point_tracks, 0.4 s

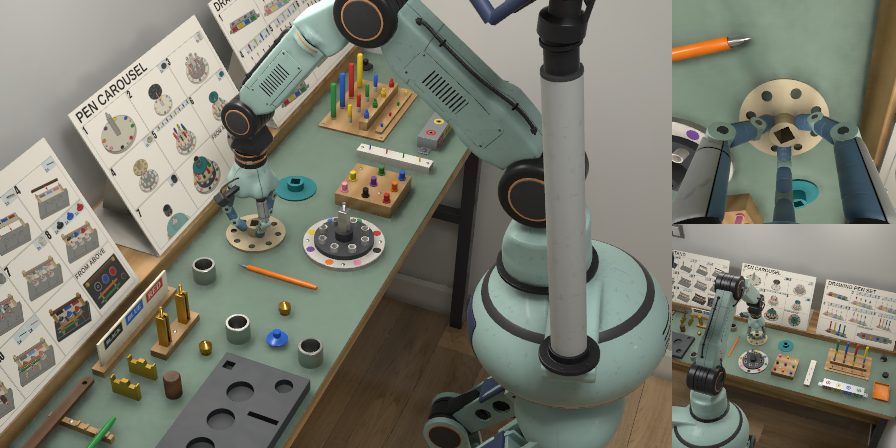R -154 2 1894, 0 79 62, -44 -56 71, 28, tips 0 -21 146, 19 11 146, -19 12 146. Base. Camera 1187, 0 -79 -61
0: (251.1, 172.5, 1.820)
1: (259.1, 230.8, 1.877)
2: (249.7, 217.0, 1.911)
3: (0.000, -0.021, 0.146)
4: (0.019, 0.011, 0.146)
5: (-0.019, 0.012, 0.146)
base: (0.000, 0.000, 0.000)

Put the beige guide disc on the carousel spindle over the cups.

0: (250.6, 165.6, 1.811)
1: (257.2, 222.2, 1.873)
2: (250.7, 212.8, 1.896)
3: (0.000, -0.009, 0.141)
4: (0.004, 0.001, 0.138)
5: (-0.004, 0.003, 0.138)
